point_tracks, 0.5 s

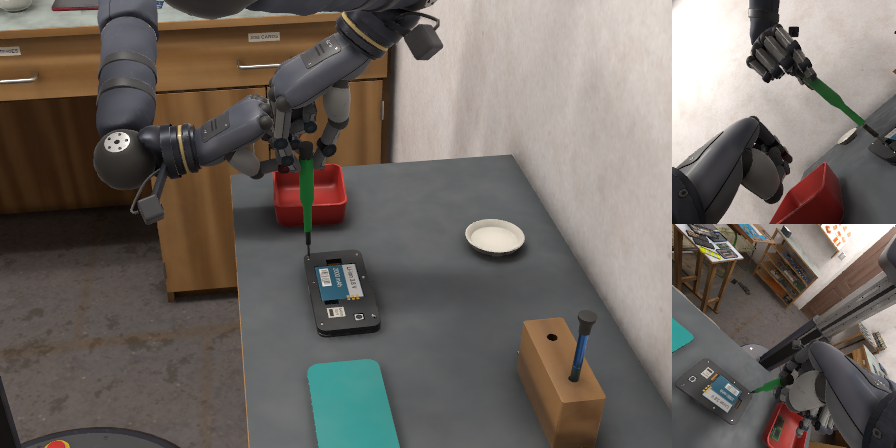R -30 -69 944, -3 80 60, -97 12 -22, 1, tips 16 37 124, 16 61 125, 7 45 63, -10 43 56, -22 42 51. L -33 -81 1073, 85 29 44, -51 69 52, 0, tips 21 -44 81, 17 -48 124, 6 -44 74, -10 -40 66, -23 -38 60. Base. Camera 1489, -1 -83 -56
0: (308.9, 56.5, 0.872)
1: (316.7, 157.5, 0.947)
2: (297.5, 159.6, 0.942)
3: (0.016, 0.037, 0.124)
4: (0.016, 0.061, 0.125)
5: (0.007, 0.045, 0.063)
6: (-0.010, 0.043, 0.056)
7: (-0.022, 0.042, 0.051)
10: (219.1, 122.5, 1.021)
11: (304.4, 162.3, 1.078)
12: (312.4, 150.4, 1.068)
13: (0.021, -0.044, 0.081)
14: (0.017, -0.048, 0.124)
15: (0.006, -0.044, 0.074)
16: (-0.010, -0.040, 0.066)
17: (-0.023, -0.038, 0.060)
base: (0.000, 0.000, 0.000)

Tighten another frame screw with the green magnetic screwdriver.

0: (309.2, 57.0, 0.874)
1: (316.4, 157.8, 0.948)
2: (298.3, 159.8, 0.943)
3: (0.017, 0.055, 0.117)
4: (0.019, 0.044, 0.119)
6: (-0.010, 0.042, 0.056)
7: (-0.021, 0.041, 0.051)
14: (0.017, -0.048, 0.125)
15: (0.006, -0.044, 0.075)
